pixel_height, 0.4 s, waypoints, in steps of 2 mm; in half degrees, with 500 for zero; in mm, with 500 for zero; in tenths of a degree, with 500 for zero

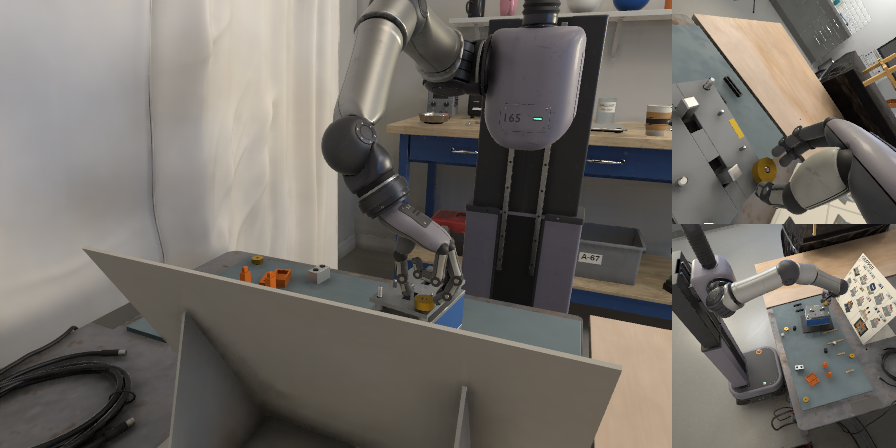R 110 264 549, -1 100 -1, 92 0 -39, 28, tips 13 19 105, 20 60 106, 5 59 106, -8 34 55. Base. Camera 1146, 0 31 95, 100 0 0

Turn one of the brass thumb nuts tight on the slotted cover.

R423297435501470500500t500501500i500500500m500500500r500500500 B500500500
